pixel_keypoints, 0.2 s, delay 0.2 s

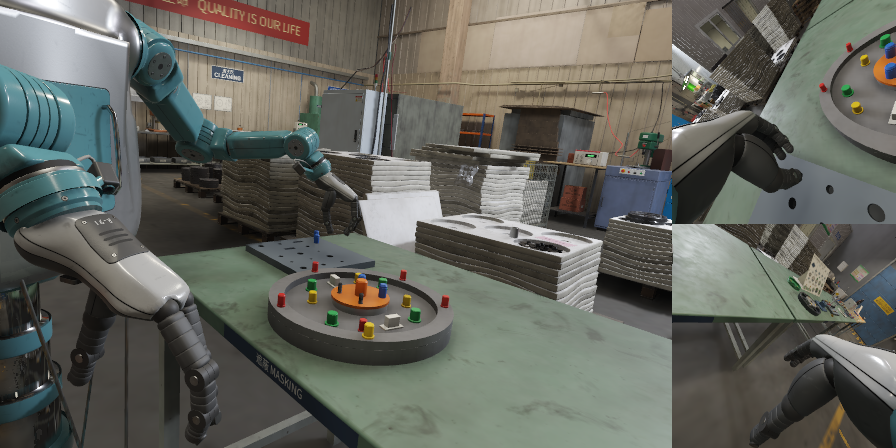R -148 126 323, -9 97 21, 94 15 -31, 96, tips 15 -12 123, 21 106 124, 4 106 125. L 7 12 1042, -9 97 21, -99 -8 -7, 25, tips 15 -27 125, 24 -67 126, 6 -67 125. Base. Camera 342, 9 -97 -21

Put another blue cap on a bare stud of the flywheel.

R303519500247718500368781500 L494426590484492587497493591t500500500i500499500m500500500 B500500500
